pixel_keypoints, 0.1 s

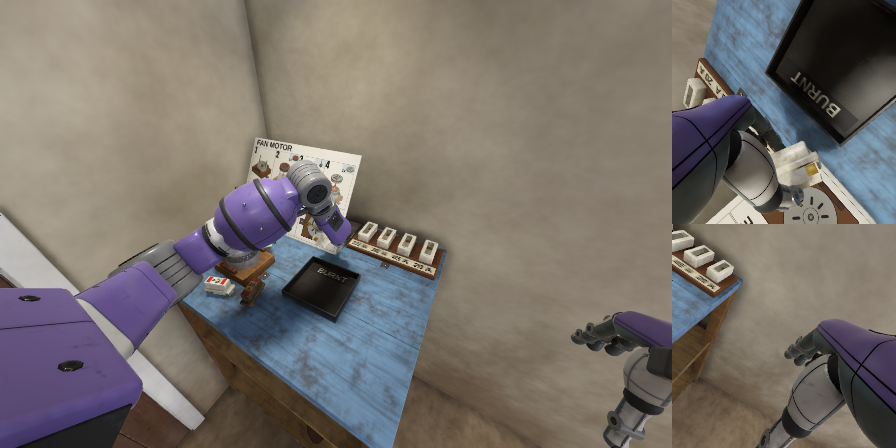R 312 186 265, 0 82 57, 52 -48 70, 96, tips 15 -12 123, 21 106 124, 4 106 125, -13 107 122. L -29 30 616, -26 15 96, -77 -63 -11, 23, tips 15 -21 124, 15 -75 125, 6 -44 66, -10 -40 58. Base. Head 31 35. Camera 1287, 0 -82 -57

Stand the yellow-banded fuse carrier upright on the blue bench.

R849647501 L512502456492517458502527453t501481495i502521495m501500498r500499499 B500500500
